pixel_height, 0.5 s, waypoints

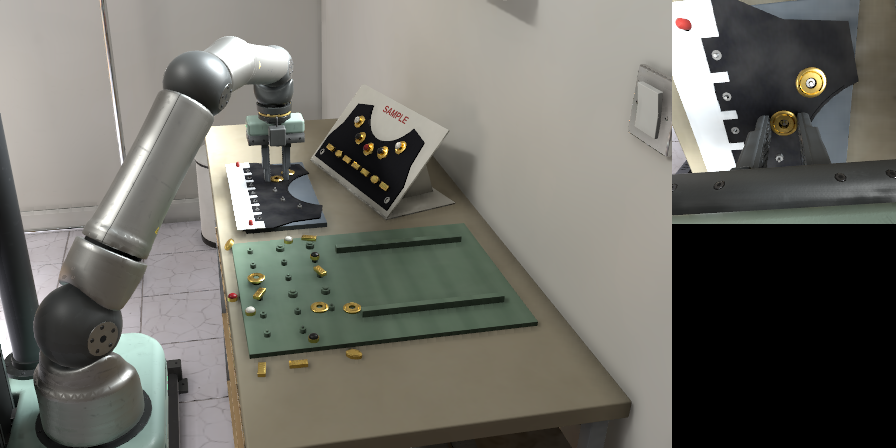R -119 638 1474, 0 100 0, 98 0 19, 26. Camera 671, 0 45 89, 100 0 0

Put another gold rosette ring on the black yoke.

R276175027500500500515
